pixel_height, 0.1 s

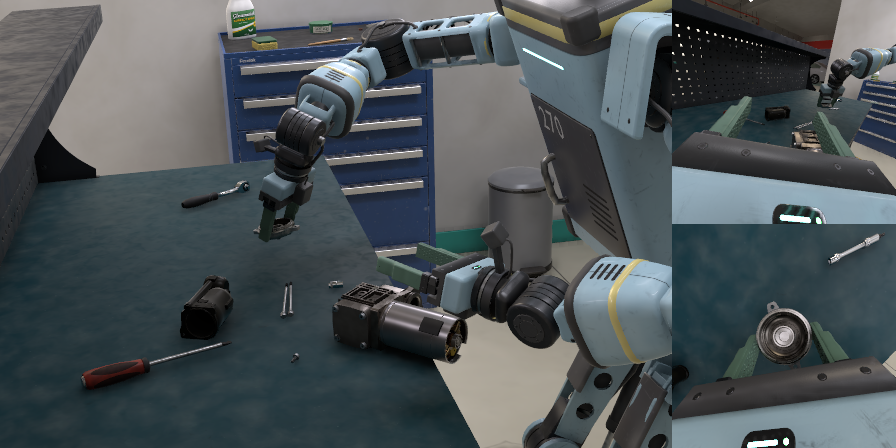R -144 626 1719, -29 93 23, 52 -5 85, 70. L 69 502 1224, -78 -13 62, 60 14 79, 87. Base. Camera 697, -2 34 94, 100 5 0

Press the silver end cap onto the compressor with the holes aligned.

R288228084495512480490 L397249185499501510505 B500500500
